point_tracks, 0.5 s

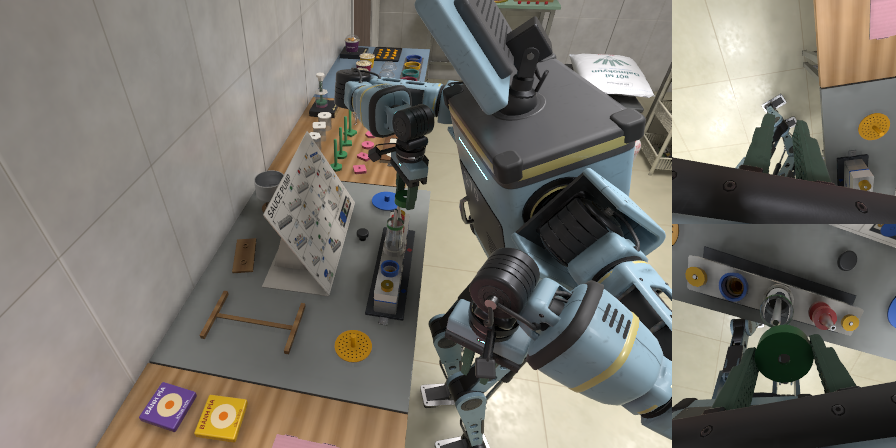R 175 -66 1109, 2 76 65, -30 -62 73, 52. L 226 236 705, 3 77 64, -82 -35 45, 20. Base. Camera 916, -3 -77 -64
0: (408.5, 155.9, 1.031)
1: (410.2, 205.1, 1.083)
2: (398.4, 188.8, 1.135)
10: (490.2, 323.4, 0.628)
11: (463.4, 363.4, 0.715)
12: (487.5, 376.0, 0.696)
base: (0.000, 0.000, 0.000)

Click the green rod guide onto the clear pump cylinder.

0: (407.1, 160.5, 1.038)
1: (408.1, 208.4, 1.092)
2: (397.8, 194.0, 1.139)
10: (490.2, 322.9, 0.629)
11: (463.4, 363.0, 0.715)
12: (487.5, 375.5, 0.697)
